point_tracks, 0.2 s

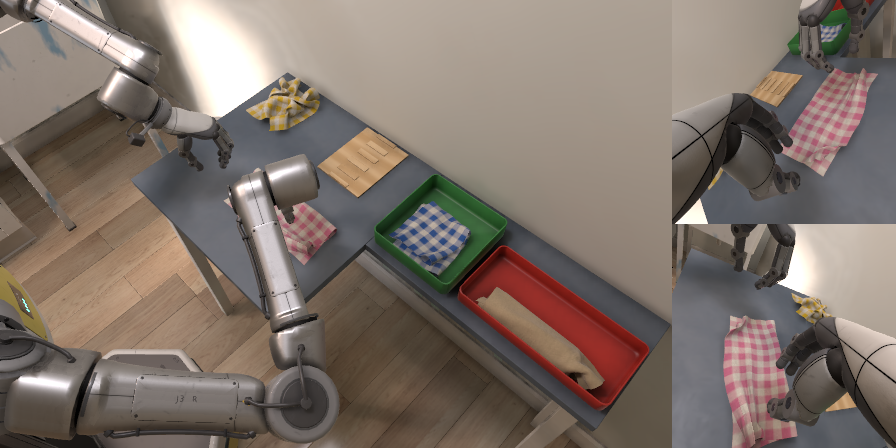R -103 -35 1071, 4 57 82, -24 -79 56, 40, tips 14 23 134, 25 79 135, 7 79 135, -11 80 131. L -277 -134 1144, 9 62 78, -96 26 -10, 34, tips 14 -26 134, 25 -75 135, 7 -75 135, -11 -76 131. Base. Camera 968, -7 -56 -83
0: (277.5, 167.9, 0.972)
1: (287.8, 217.7, 1.054)
2: (282.4, 195.1, 1.088)
3: (0.014, 0.023, 0.134)
4: (0.025, 0.079, 0.135)
5: (0.007, 0.079, 0.135)
6: (-0.011, 0.080, 0.131)
10: (193.3, 119.9, 1.050)
11: (197.6, 165.2, 1.141)
12: (221.5, 159.2, 1.146)
13: (0.014, -0.026, 0.134)
14: (0.025, -0.075, 0.135)
15: (0.007, -0.075, 0.135)
16: (-0.011, -0.076, 0.131)
base: (0.000, 0.000, 0.000)

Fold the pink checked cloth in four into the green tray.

0: (276.6, 166.5, 0.970)
1: (287.5, 216.2, 1.052)
2: (280.9, 193.6, 1.086)
3: (0.014, 0.022, 0.134)
5: (0.006, 0.079, 0.135)
10: (191.2, 117.9, 1.047)
11: (195.9, 163.2, 1.139)
12: (220.0, 157.0, 1.144)
13: (0.014, -0.025, 0.134)
